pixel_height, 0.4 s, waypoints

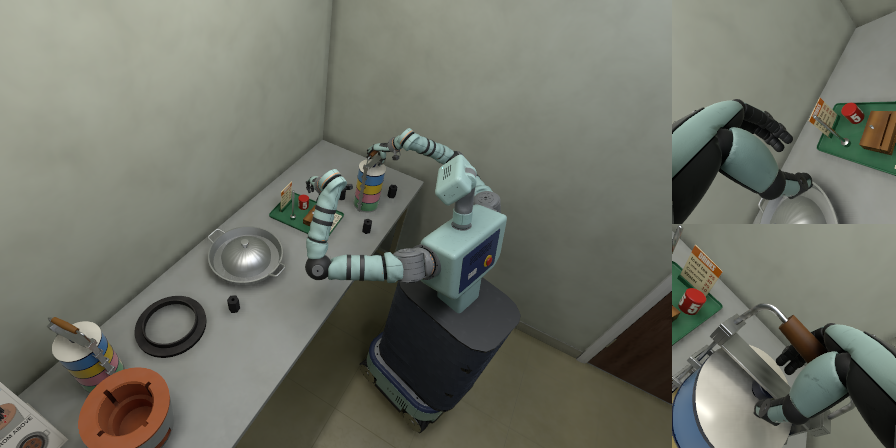R 259 1050 1440, -13 99 9, -83 -16 53, 42, tips 13 12 105, 18 67 106, 3 66 105. L 4 986 1115, -9 98 15, 51 18 -84, 37, tips 13 -15 104, 17 -64 105, 3 -64 105. Base. Camera 1312, 6 71 70, 100 -8 0

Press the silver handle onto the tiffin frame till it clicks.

R373164240500500501500t500500500i500500500m500500500 L314194326t500500500 B500500500
